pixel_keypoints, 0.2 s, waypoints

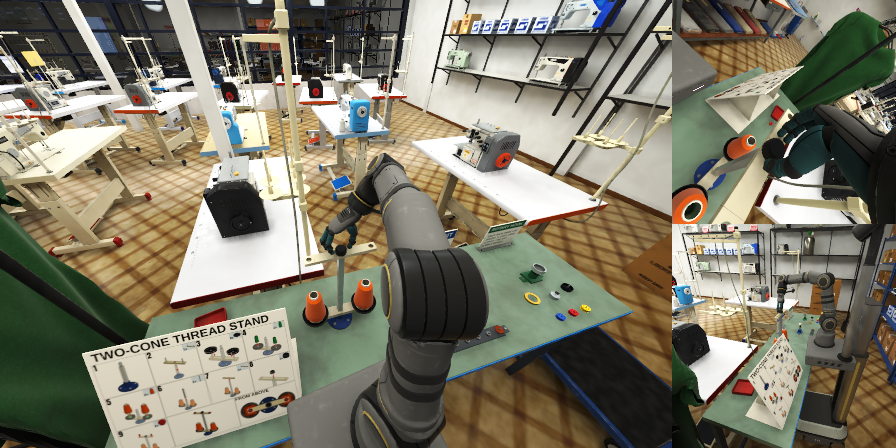R 12 60 575, 1 76 65, -95 20 -22, 36, tips 13 15 104, 18 64 105, 4 63 105. Base. Camera 775, 0 -77 -64

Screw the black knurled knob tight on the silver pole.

R505478502511525523496545478t500500500i500500500m500500500 B501500500
